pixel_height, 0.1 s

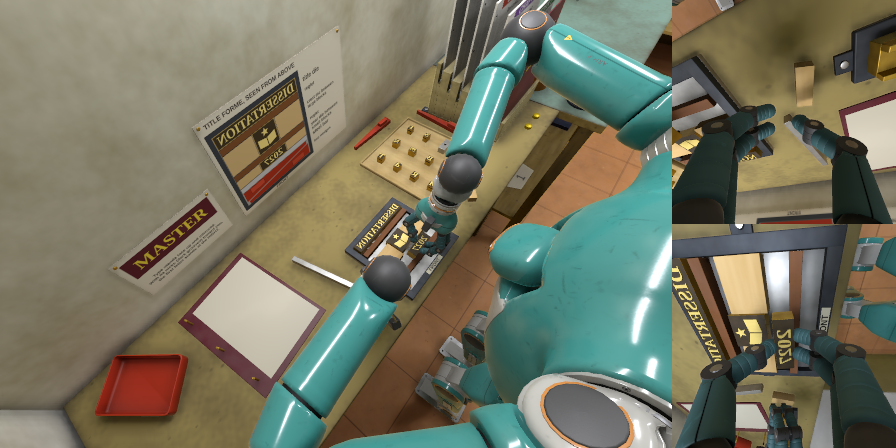R 148 671 351, -15 99 -5, 76 9 -65, 15, tips 0 -16 144, 12 16 146, -12 17 146. L 10 678 229, -13 97 23, -90 -2 -44, 18, tips 0 18 145, 12 -17 147, -12 -17 147. Base. Camera 740, -7 85 52, 100 8 0

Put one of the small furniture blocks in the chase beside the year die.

R429248066496500493485t500528485i500476489m500478490 L360305058496483495501t500500500i500501500m500500500 B500500500
